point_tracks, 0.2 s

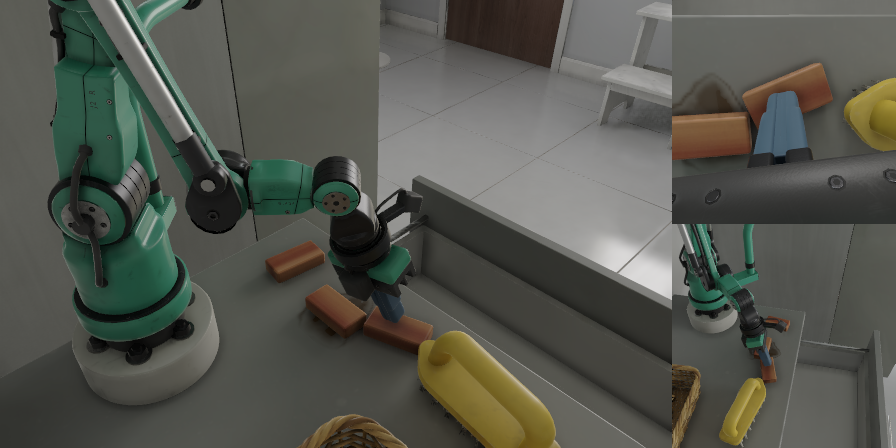R 59 91 601, 33 69 64, 75 22 -62, 0. Camera 473, -3 -80 -60
0: (356.3, 231.5, 0.524)
1: (383.0, 304.6, 0.607)
2: (398.1, 310.5, 0.595)

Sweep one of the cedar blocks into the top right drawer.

0: (356.6, 236.4, 0.527)
1: (382.8, 308.5, 0.611)
2: (397.9, 314.5, 0.598)
